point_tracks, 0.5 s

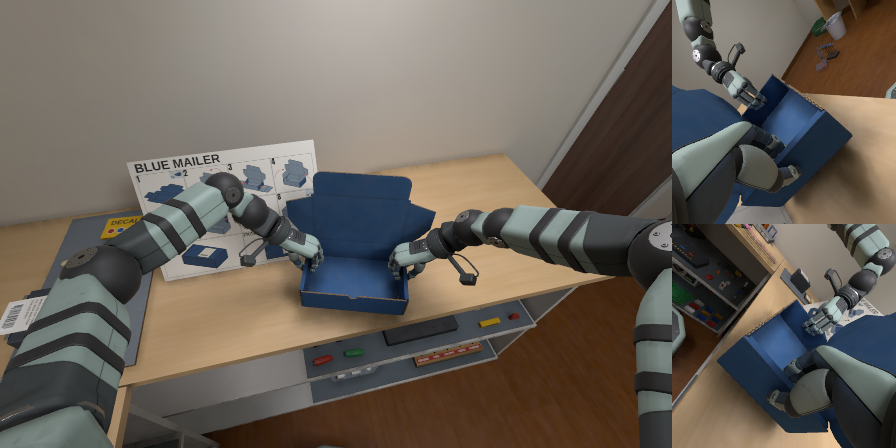R 154 121 715, -5 66 75, -99 -12 4, 5, tips 12 29 104, 17 46 105, 3 46 106, -11 47 102. L -67 103 731, 5 66 75, -100 -1 8, 5, tips 12 -29 104, 18 -47 105, 3 -47 106, -10 -48 102. Base. Head 6 49. Camera 1512, 0 -66 -75
0: (414.0, 243.6, 0.625)
1: (407.0, 275.9, 0.715)
2: (396.2, 274.5, 0.716)
3: (0.012, 0.029, 0.104)
4: (0.017, 0.046, 0.105)
5: (0.003, 0.046, 0.106)
6: (-0.011, 0.047, 0.102)
10: (299.9, 234.0, 0.641)
11: (301.4, 266.3, 0.732)
12: (311.9, 266.6, 0.730)
13: (0.012, -0.029, 0.104)
14: (0.018, -0.047, 0.105)
15: (0.003, -0.047, 0.106)
16: (-0.010, -0.048, 0.102)
base: (0.000, 0.000, 0.000)
head: (0.106, 0.847)

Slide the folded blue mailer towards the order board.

0: (415.0, 243.6, 0.625)
1: (406.7, 275.7, 0.715)
2: (398.1, 274.6, 0.716)
3: (0.014, 0.043, 0.100)
4: (0.017, 0.040, 0.103)
5: (0.004, 0.039, 0.102)
6: (-0.010, 0.044, 0.101)
10: (300.5, 233.9, 0.641)
11: (302.8, 266.2, 0.731)
12: (311.2, 266.4, 0.730)
13: (0.014, -0.043, 0.100)
14: (0.018, -0.041, 0.102)
15: (0.003, -0.040, 0.102)
16: (-0.011, -0.045, 0.101)
base: (-0.004, 0.046, -0.039)
